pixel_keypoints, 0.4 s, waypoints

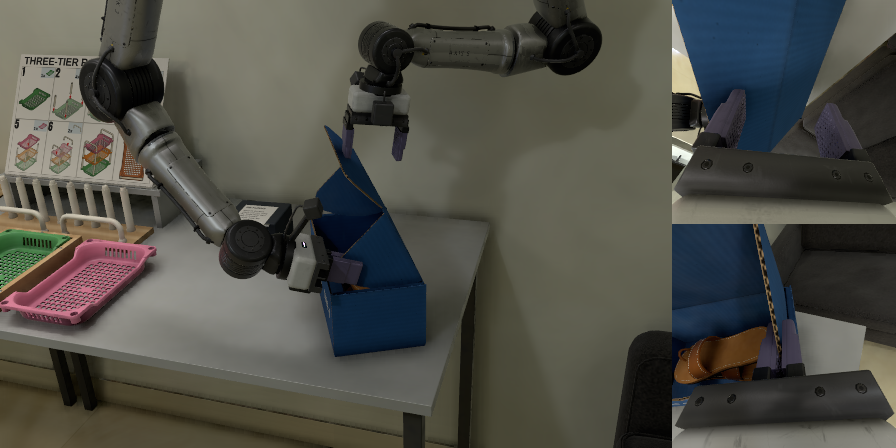R 25 74 1130, 95 20 24, 13 43 -89, 2. L 62 -126 1207, -10 90 41, 99 4 16, 76. Base. Camera 712, -5 -90 -43

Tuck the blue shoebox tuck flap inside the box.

R442544500514563498516572502 L541339522550441520506435520 B500500500
